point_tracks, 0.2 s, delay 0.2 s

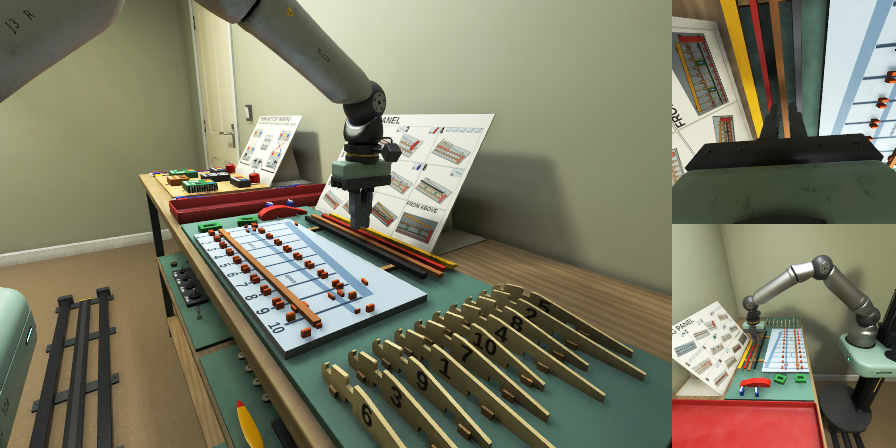R 48 -4 655, -1 95 30, -83 16 -54, 13. Camera 250, 1 -95 -30
0: (361.2, 160.3, 0.619)
1: (365.4, 219.8, 0.664)
2: (352.3, 222.4, 0.646)

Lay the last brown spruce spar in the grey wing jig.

0: (360.9, 166.7, 0.623)
1: (365.1, 225.4, 0.668)
2: (352.1, 228.2, 0.650)
